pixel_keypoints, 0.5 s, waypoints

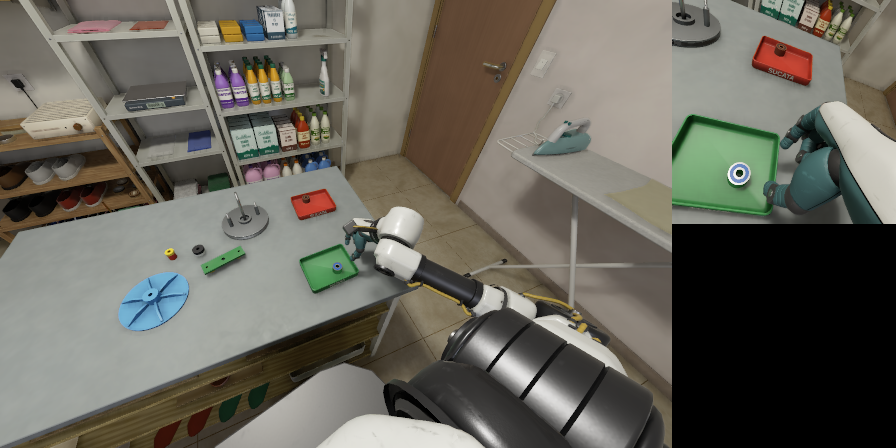R 41 70 677, -29 70 65, -22 -71 67, 25, tips 15 19 124, 15 75 126, 6 43 74, -10 40 66, -21 39 59. Base. Head -33 45. Camera 1460, 1 -69 -72

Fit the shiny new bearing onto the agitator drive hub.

R518492529514552511501536504t500500500i500500500m500500500r500500499l500500500 B500500500
